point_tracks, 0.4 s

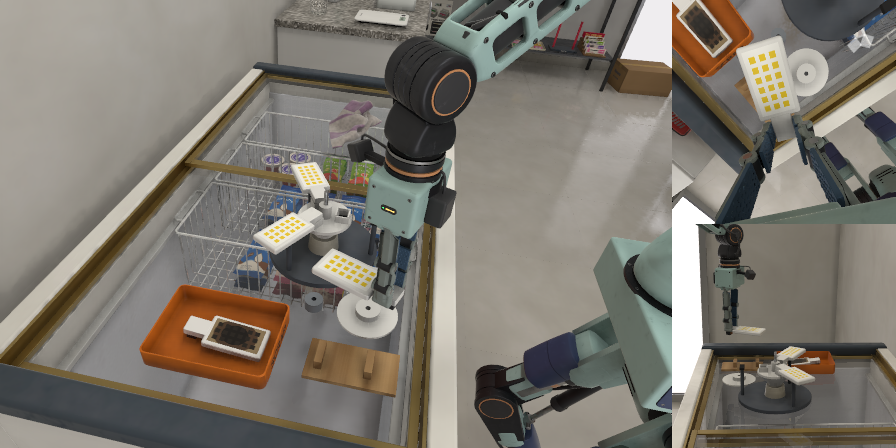R 73 80 619, -6 78 62, 55 -50 67, 27. Base. Camera 605, 6 -78 -62
0: (403.1, 211.2, 0.544)
1: (381.2, 292.8, 0.603)
2: (397.5, 272.5, 0.634)
base: (0.000, 0.000, 0.000)

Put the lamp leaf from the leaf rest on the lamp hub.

0: (386.4, 178.0, 0.592)
1: (363.4, 249.3, 0.663)
2: (388.4, 246.3, 0.671)
